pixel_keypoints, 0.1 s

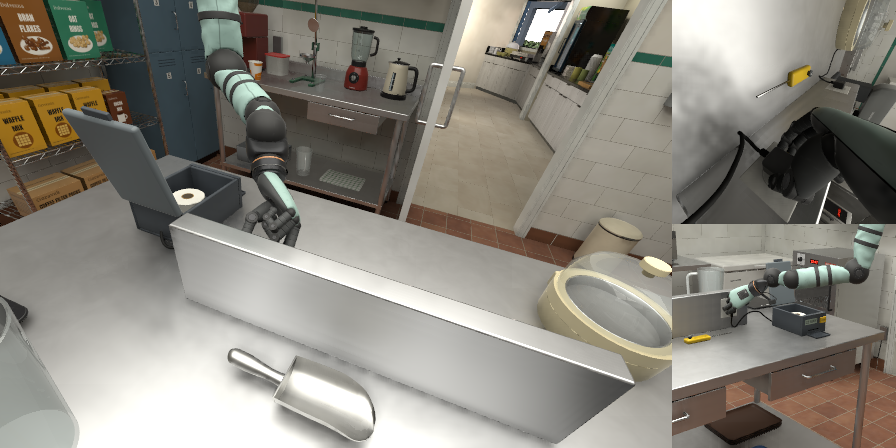R -135 51 510, -48 80 -36, 86 51 -2, 31, tips 15 22 124, 23 70 125, 5 66 126, -12 43 56, -28 40 50. Base. Camera 441, 12 -81 -57

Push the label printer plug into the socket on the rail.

R454467477405543474423560474t507550475i498474490m500471484r500500500l500500500 B500500500
